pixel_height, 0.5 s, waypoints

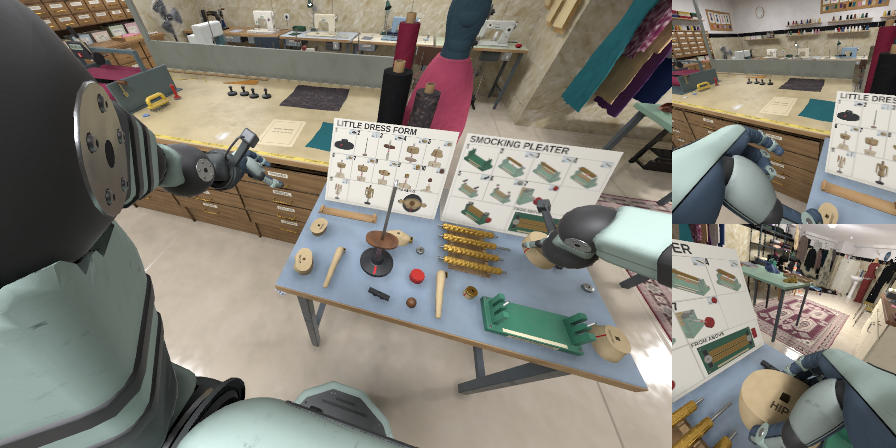R 503 448 321, 6 82 57, 100 0 -10, 52, tips 12 7 104, 17 71 105, 3 72 105, -11 71 102. L -138 295 406, 61 70 36, 49 1 -87, 45, tips 12 0 102, 12 -79 102, 5 -36 62, -8 -34 55. Base. Head 15 49. Camera 614, 0 75 66, 100 0 0

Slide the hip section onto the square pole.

R525224227500460500485t501523497i499487499m500492499r500496500 L272172320500500500501t500500500i500500500m500499499r500500500 B500500500
